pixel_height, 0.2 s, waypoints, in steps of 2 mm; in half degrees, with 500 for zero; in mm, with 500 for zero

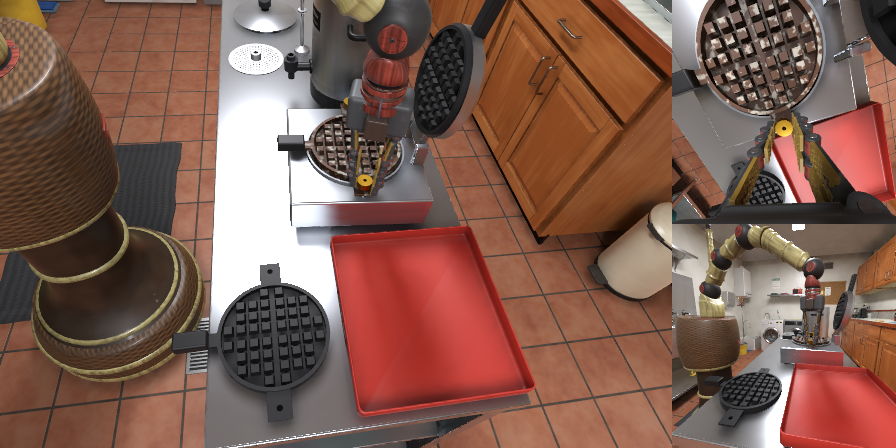R 94 519 481, 0 100 1, 98 0 -18, 26. Camera 1445, 6 81 59, 100 -8 0

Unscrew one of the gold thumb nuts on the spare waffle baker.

R365176464500438499495
